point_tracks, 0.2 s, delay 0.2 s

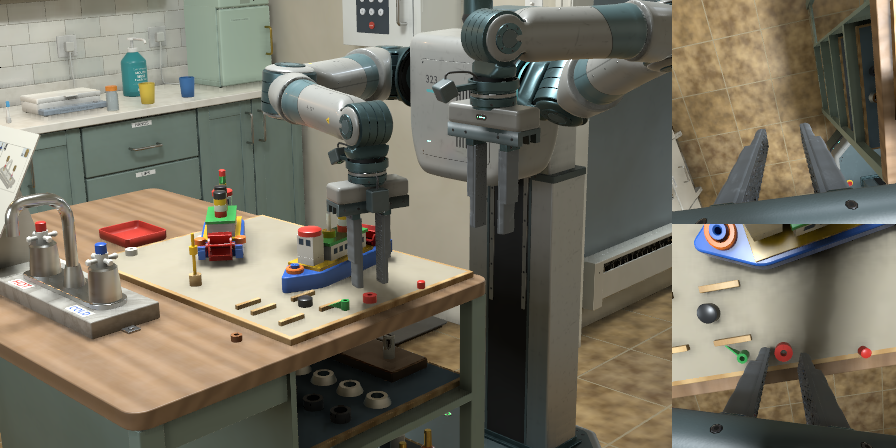R 57 89 1727, 3 96 27, 90 -15 41, 35. L 220 -4 1465, 3 96 27, -65 -19 74, 40. Base. Camera 611, -3 -96 -27
0: (367.2, 206.7, 1.695)
1: (354.2, 279.2, 1.716)
2: (383.5, 273.7, 1.738)
10: (491.8, 136.5, 1.433)
11: (475.0, 216.3, 1.487)
12: (507.2, 224.2, 1.443)
base: (0.000, 0.000, 0.000)

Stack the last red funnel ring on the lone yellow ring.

0: (367.0, 224.3, 1.703)
1: (354.1, 296.2, 1.724)
2: (383.3, 290.5, 1.746)
10: (491.9, 136.8, 1.432)
11: (475.1, 216.6, 1.487)
12: (507.3, 224.5, 1.443)
